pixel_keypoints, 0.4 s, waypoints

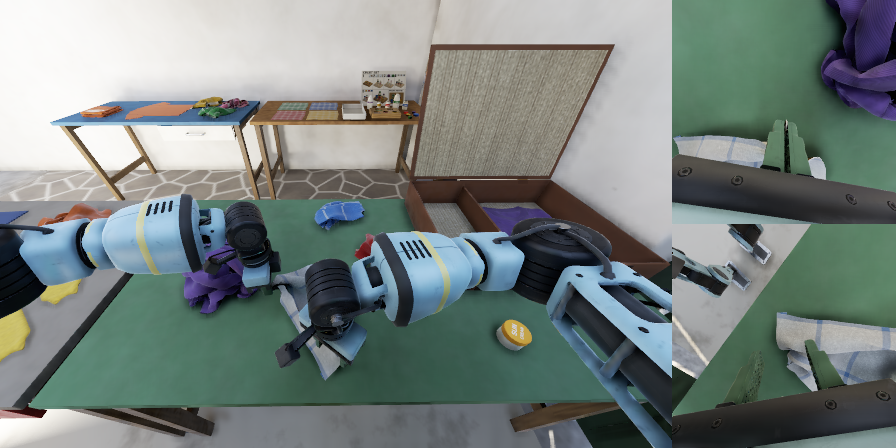R -7 253 449, 0 76 65, -81 -39 45, 50. L -168 160 554, 1 75 66, -18 -65 74, 2. Base. Head 0 41. Camera 1376, 0 -75 -66

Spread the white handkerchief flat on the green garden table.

R489659520508711526474686508 L420547500432589500431601500 B499500500 E500500
